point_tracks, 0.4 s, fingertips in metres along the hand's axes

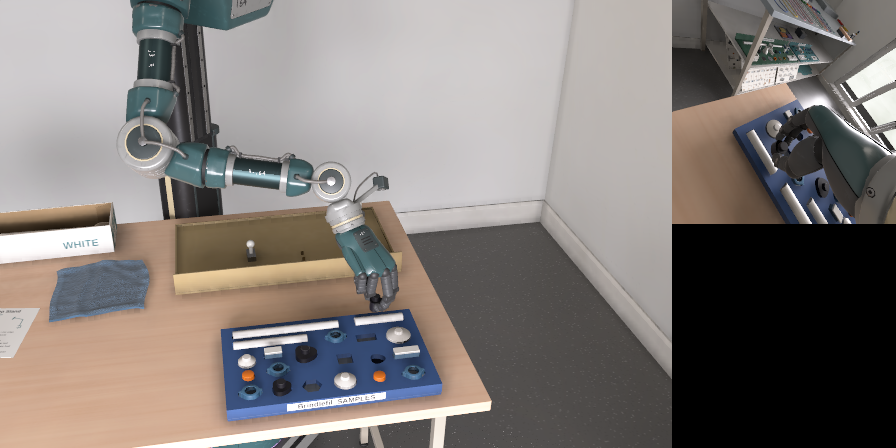R 71 132 1349, 1 87 50, 63 38 -68, 18, tips 15 30 124, 24 63 125, 6 62 125, -10 43 56, -22 42 51. Base. Camera 1600, 0 -87 -49
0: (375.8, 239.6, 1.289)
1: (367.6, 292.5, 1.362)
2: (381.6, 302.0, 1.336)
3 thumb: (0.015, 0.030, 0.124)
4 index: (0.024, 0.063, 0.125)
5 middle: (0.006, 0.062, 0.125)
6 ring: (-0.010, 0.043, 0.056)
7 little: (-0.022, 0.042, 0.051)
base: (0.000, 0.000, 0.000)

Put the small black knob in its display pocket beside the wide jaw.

0: (378.3, 274.3, 1.218)
1: (372.6, 330.4, 1.285)
2: (381.8, 336.7, 1.270)
3 thumb: (0.016, 0.041, 0.121)
4 index: (0.023, 0.058, 0.124)
5 middle: (0.006, 0.057, 0.124)
6 ring: (-0.011, 0.042, 0.056)
